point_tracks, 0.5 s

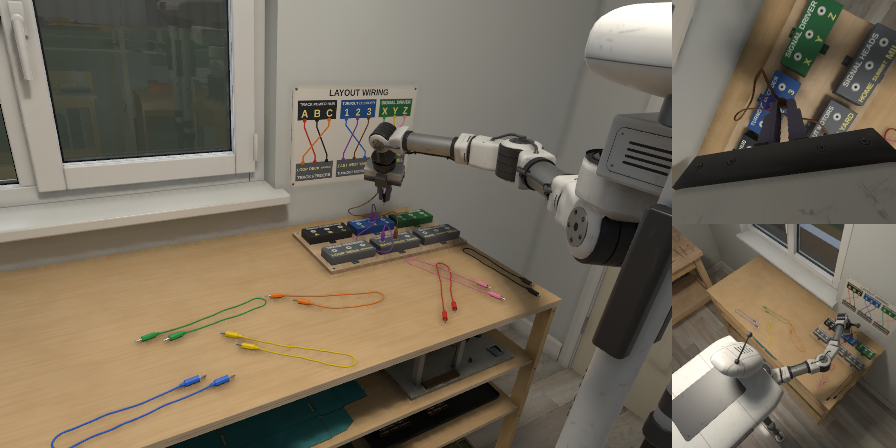R 149 -87 1378, 9 65 75, 93 21 -29, 11. Base. Camera 616, 7 -91 -41
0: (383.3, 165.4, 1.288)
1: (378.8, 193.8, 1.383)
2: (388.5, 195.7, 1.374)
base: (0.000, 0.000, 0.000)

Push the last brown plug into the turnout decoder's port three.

0: (382.7, 184.3, 1.321)
1: (380.2, 203.7, 1.429)
2: (386.4, 204.8, 1.425)
